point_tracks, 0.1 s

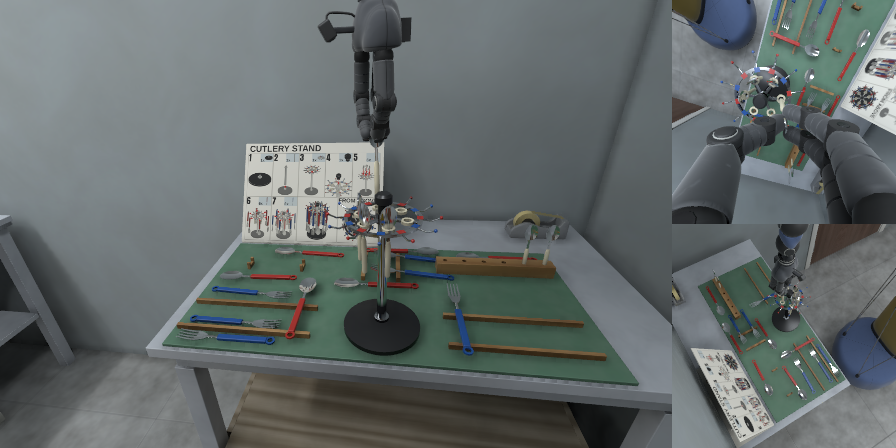R 66 -157 562, 5 89 45, -14 -44 89, 0, tips 0 -8 176, 15 7 178, -15 10 178. Base. Camera 504, -5 -89 -44
0: (375.7, 43.7, 0.509)
1: (377.0, 127.7, 0.553)
2: (374.0, 125.4, 0.571)
3: (0.000, -0.008, 0.176)
4: (0.015, 0.007, 0.178)
5: (-0.015, 0.010, 0.178)
base: (0.000, 0.000, 0.000)

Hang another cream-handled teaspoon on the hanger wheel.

0: (377.9, 47.1, 0.509)
1: (378.3, 130.7, 0.555)
2: (375.5, 128.2, 0.573)
3: (0.000, 0.004, 0.170)
4: (0.015, -0.003, 0.174)
5: (-0.015, 0.001, 0.174)
